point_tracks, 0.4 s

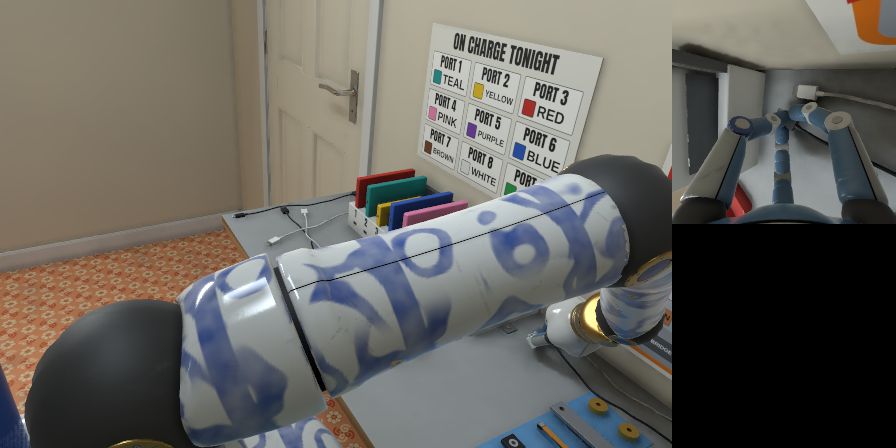R 367 184 861, 1 29 96, -6 96 -29, 6, tips 0 -3 144, 14 7 145, -14 5 145. Base. Camera 1367, 4 -88 -47
0: (579.8, 323.4, 0.746)
1: (547.7, 322.2, 0.865)
2: (548.6, 337.8, 0.857)
3: (0.000, -0.003, 0.144)
4: (0.014, 0.007, 0.145)
5: (-0.014, 0.005, 0.145)
base: (0.000, 0.000, 0.000)

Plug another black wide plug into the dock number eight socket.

0: (585.0, 308.8, 0.733)
1: (551.6, 311.5, 0.851)
2: (552.3, 323.4, 0.845)
4: (0.007, 0.005, 0.142)
5: (-0.006, 0.005, 0.142)
